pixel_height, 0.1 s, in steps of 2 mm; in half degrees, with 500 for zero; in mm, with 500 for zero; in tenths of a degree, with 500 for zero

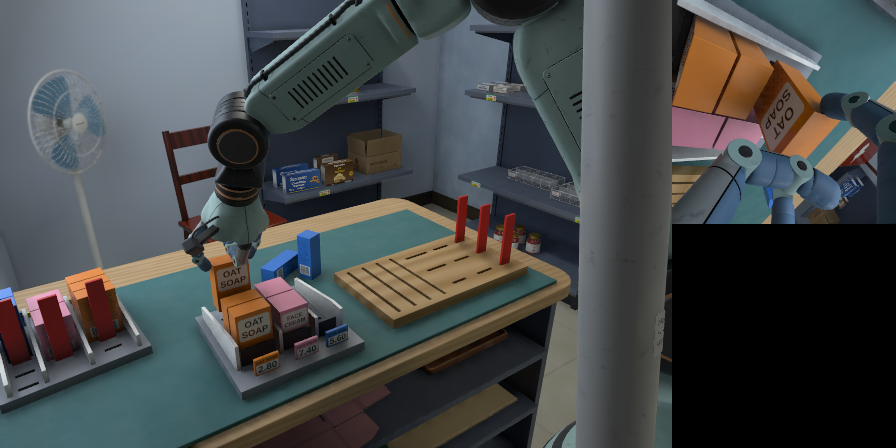R -173 362 681, -21 92 32, -49 -39 78, 56, tips 0 28 103, 34 19 148, -36 19 147. Base. Camera 1378, -1 40 92, 100 3 0

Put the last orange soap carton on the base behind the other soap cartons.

R232267506500499500485t500501499i495499499m504500499 B500500500
